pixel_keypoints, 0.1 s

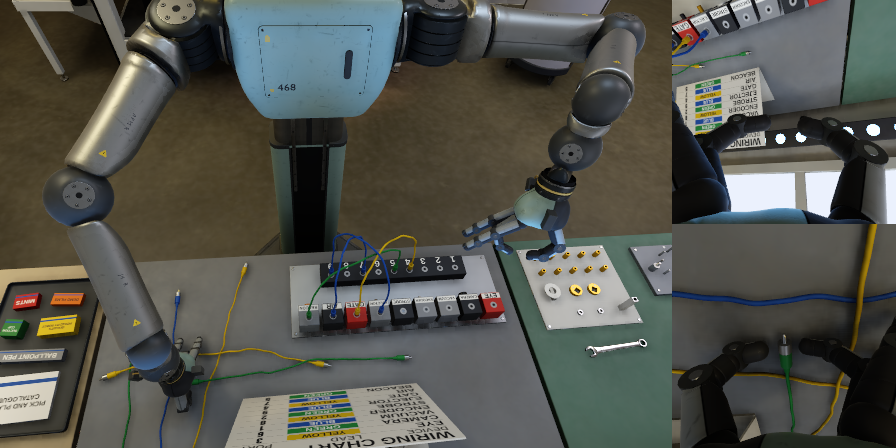R -354 385 986, -5 52 85, -14 -85 51, 28, tips 0 -24 129, 23 103 129, 0 22 131, -23 101 131. L 356 62 801, -14 80 58, 97 23 -9, 25, tips 0 22 129, 23 -102 129, 0 -20 130, -23 -103 129. Base. Camera 1049, 5 -56 -83

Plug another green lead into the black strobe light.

R339722504353749506354724502t500504500i500500500m500495500r500503497 L706471499689550500669543499t500500500i500499500m500500500r500500500 B500500500
